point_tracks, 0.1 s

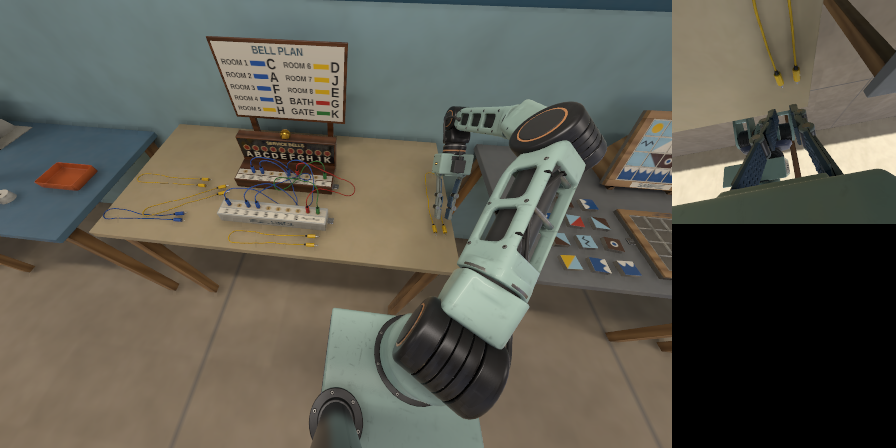R 350 -37 730, -4 96 26, 100 5 0, 23. Base. Camera 687, 0 -55 -84
0: (448.9, 173.9, 0.698)
1: (435.8, 211.2, 0.730)
2: (448.9, 211.8, 0.730)
base: (0.000, 0.000, 0.000)

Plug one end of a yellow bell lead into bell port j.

0: (446.3, 175.7, 0.710)
1: (434.6, 212.7, 0.739)
2: (447.7, 213.0, 0.738)
